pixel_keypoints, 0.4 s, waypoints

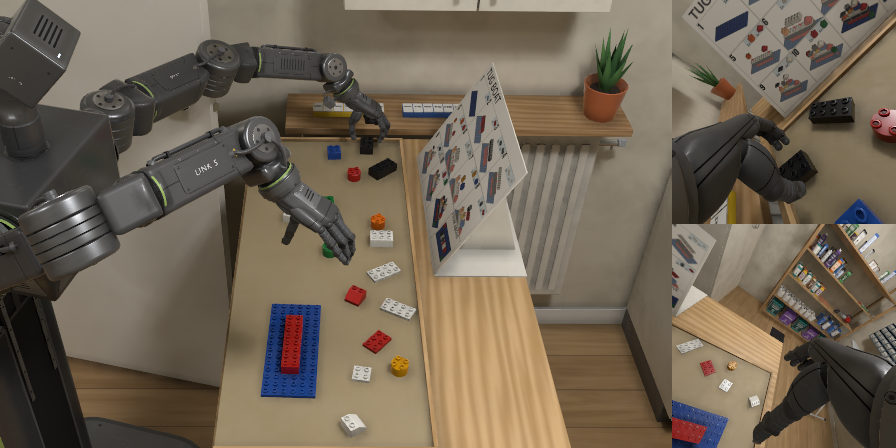R -28 32 1285, -2 77 63, 97 17 -19, 81, tips 13 -10 103, 18 89 104, 3 90 105, -11 90 102, -24 88 86. L 75 -211 2023, -1 77 63, -100 -4 3, 50, tips 12 -8 104, 20 -70 105, 6 -71 105, -9 -34 55, -18 -33 49. Base. Camera 1172, 1 -77 -64

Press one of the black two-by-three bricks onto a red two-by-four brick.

R481436500 L532305501514369501545370501t500500500i500500500m500500500l501500500 B500500500
